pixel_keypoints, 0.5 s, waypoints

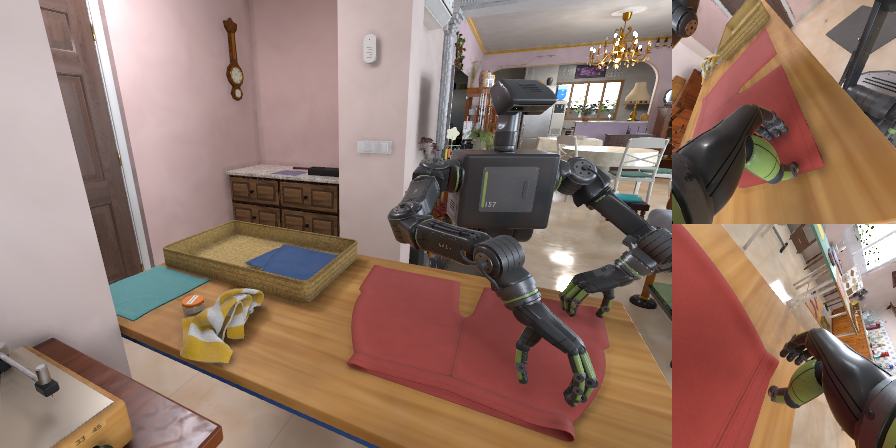R 351 267 553, -16 99 5, 84 16 -51, 50, tips 15 14 124, 21 79 125, 4 80 126, -12 80 122, -27 82 110. L 638 221 852, 1 95 31, 93 10 -36, 50, tips 15 -14 124, 21 -79 126, 4 -80 125, -12 -80 122, -27 -82 109. Base. Camera 1295, -1 -95 -31

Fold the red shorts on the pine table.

R721633500682724502735751498t500500500i500500500m500500500r500500500l500500500 L755565501760631503731624500t501495500i500504500m500504500r500505500l500505500 B500500500
